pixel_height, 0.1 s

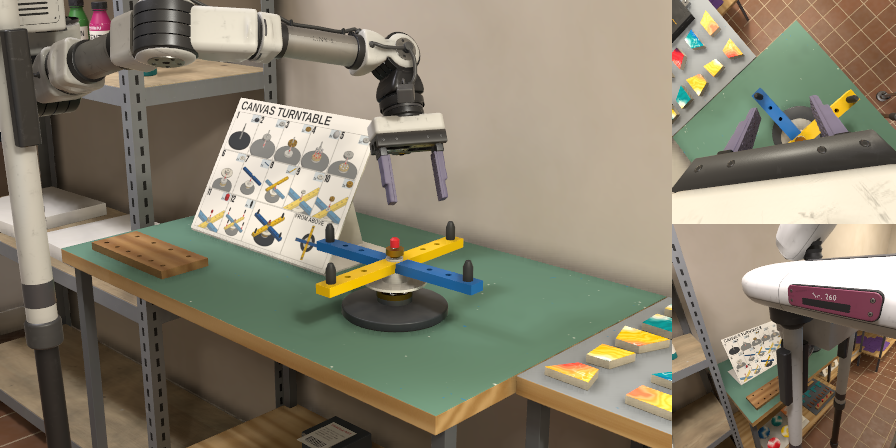R 117 382 1413, 13 86 -49, -97 0 -25, 70. Base. Camera 603, 0 29 96, 100 2 0

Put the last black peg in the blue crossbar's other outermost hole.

done
